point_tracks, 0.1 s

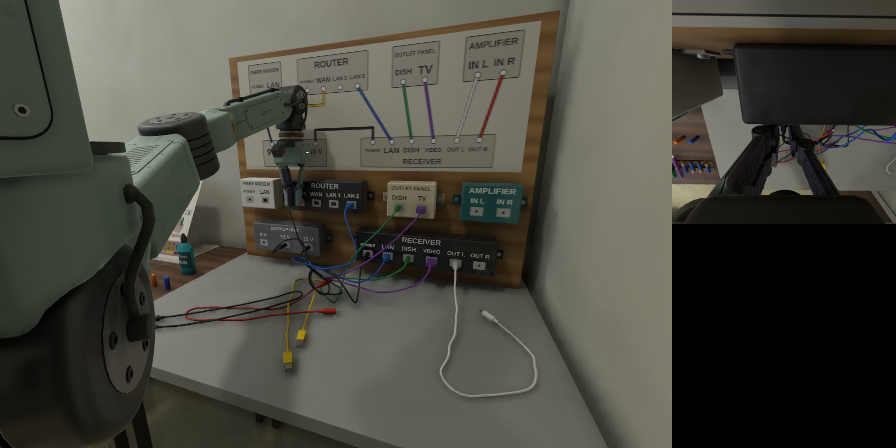R -112 -67 809, 1 97 24, 94 7 -34, 11. Base. Camera 1130, -2 -97 -25
0: (291.2, 151.8, 0.780)
1: (288.2, 197.6, 0.814)
2: (298.4, 198.1, 0.804)
base: (0.000, 0.000, 0.000)

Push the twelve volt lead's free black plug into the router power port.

0: (292.8, 152.5, 0.787)
1: (291.3, 198.0, 0.819)
2: (298.4, 198.3, 0.812)
